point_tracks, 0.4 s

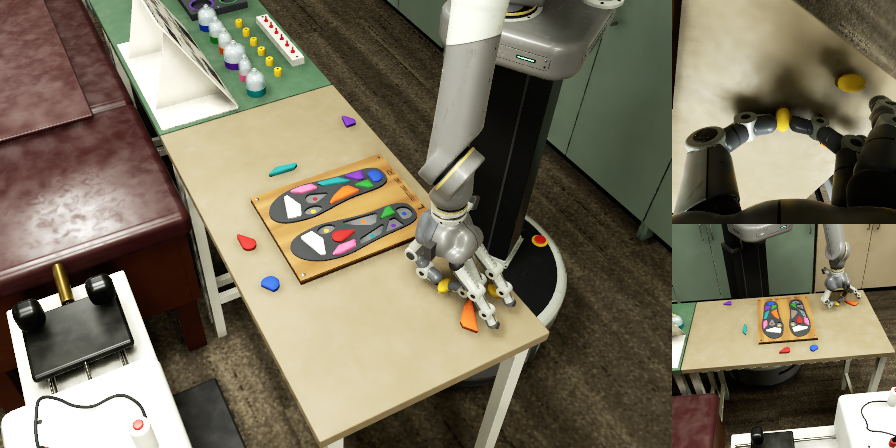R 201 112 1245, 8 73 68, 78 38 -50, 14, tips 0 -21 158, 30 113 166, 0 17 160, -30 114 166. Base. Camera 986, -1 -69 -72
0: (446.6, 237.2, 1.164)
1: (436.4, 280.1, 1.254)
2: (452.3, 288.0, 1.236)
3: (0.000, -0.021, 0.158)
4: (0.030, 0.113, 0.166)
5: (0.000, 0.017, 0.160)
6: (-0.030, 0.114, 0.166)
base: (0.000, 0.000, 0.000)

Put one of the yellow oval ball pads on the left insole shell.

0: (432.8, 216.8, 1.150)
1: (427.1, 262.9, 1.236)
2: (436.2, 267.7, 1.226)
3: (0.000, -0.018, 0.157)
4: (0.030, 0.107, 0.171)
5: (0.000, 0.013, 0.159)
6: (-0.030, 0.107, 0.170)
